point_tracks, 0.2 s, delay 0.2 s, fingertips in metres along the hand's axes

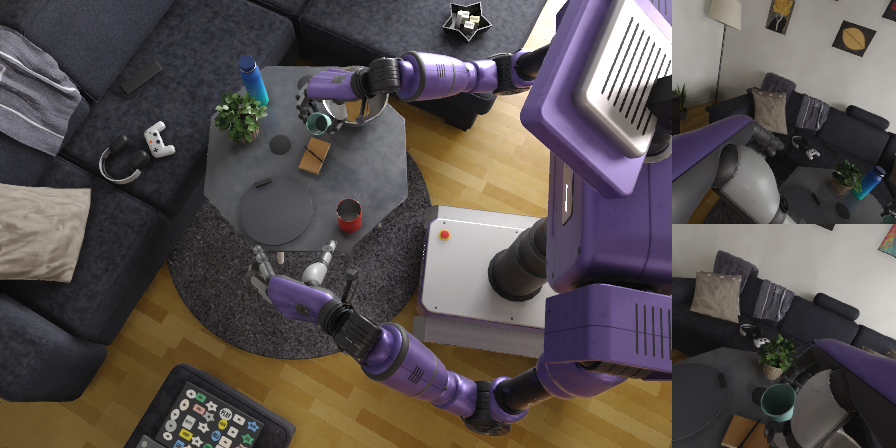R -57 -338 1777, -18 45 87, -87 -49 8, 60, tips 26 38 218, 37 124 220, 7 125 219, -21 118 213, -48 122 191. L -113 73 1442, -4 -59 81, 99 -11 -4, 168, tips 26 18 216, 37 -182 218, 7 -183 219, -22 -184 213, -49 -181 180. Camera 2266, -5 -31 -95
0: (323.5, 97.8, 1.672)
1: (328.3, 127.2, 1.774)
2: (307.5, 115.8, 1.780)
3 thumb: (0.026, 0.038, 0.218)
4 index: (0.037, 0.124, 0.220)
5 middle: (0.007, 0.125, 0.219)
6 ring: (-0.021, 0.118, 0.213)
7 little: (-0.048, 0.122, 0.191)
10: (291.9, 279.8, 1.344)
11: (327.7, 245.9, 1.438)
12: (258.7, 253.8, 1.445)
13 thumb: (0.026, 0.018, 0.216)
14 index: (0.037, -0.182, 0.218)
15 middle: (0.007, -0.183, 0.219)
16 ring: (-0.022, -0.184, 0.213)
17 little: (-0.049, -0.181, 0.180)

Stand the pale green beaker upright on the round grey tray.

0: (311.4, 120.2, 1.703)
1: (312.0, 152.3, 1.787)
2: (295.3, 143.1, 1.795)
3 thumb: (0.027, 0.052, 0.215)
4 index: (0.036, 0.115, 0.218)
5 middle: (0.007, 0.120, 0.218)
10: (291.9, 279.9, 1.344)
11: (327.7, 246.1, 1.438)
12: (258.7, 253.8, 1.445)
